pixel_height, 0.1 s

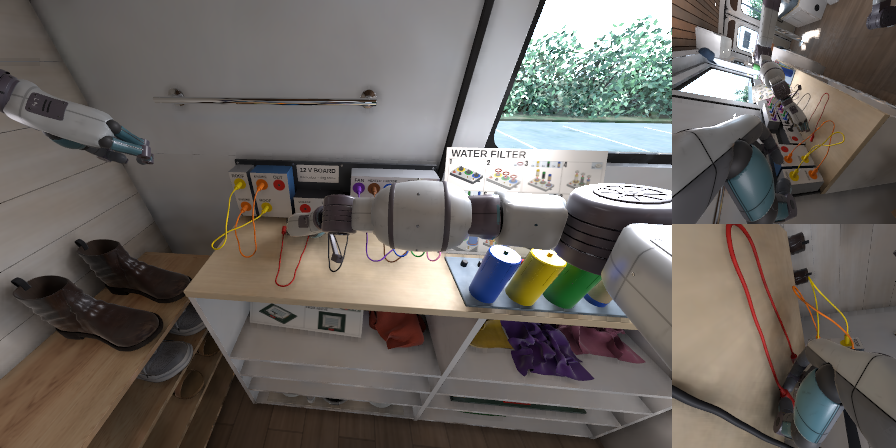R -86 448 590, 10 68 72, -99 0 13, 1, tips 24 42 133, 27 72 133, 9 55 79. L -438 171 481, 5 76 65, -100 0 8, 13, tips 24 -35 133, 26 -82 135, 9 -54 93. Base. Head 0 35. Camera 454, 0 58 81, 100 0 0

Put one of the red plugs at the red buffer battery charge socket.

R309230005500500500499t501506498i501496499m500500500 L136160281500500500501t501500500i500501500m500500500 B500500500
